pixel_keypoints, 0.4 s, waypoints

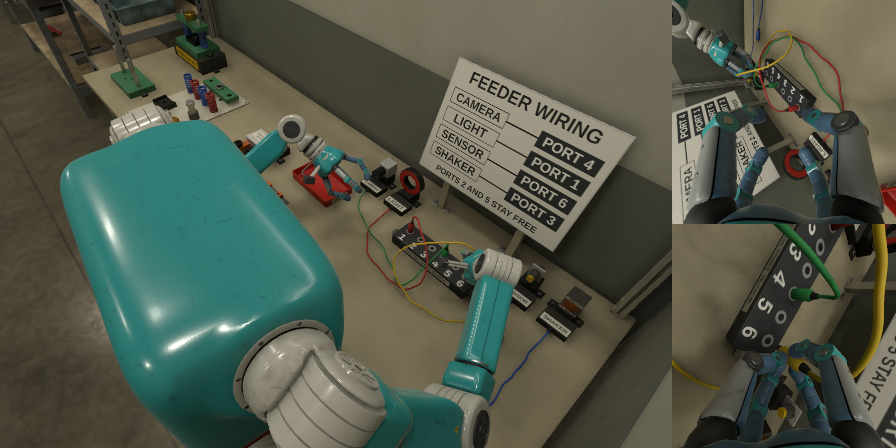R 334 106 991, 12 8 99, 81 -59 -5, 7, tips 0 -4 122, 16 0 122, 0 16 122, -6 0 122. L 52 -94 1040, 73 65 20, -68 72 13, 56, tips 0 35 123, 34 0 123, 0 -34 123, -34 0 123. Base. Camera 902, 1 -66 -75

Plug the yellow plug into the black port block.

R647569509631570507638564508t500512492i481501489m499479488r521500485 L484396500510458499528429500t500501500i500500500m500500500r500500500 B500500501
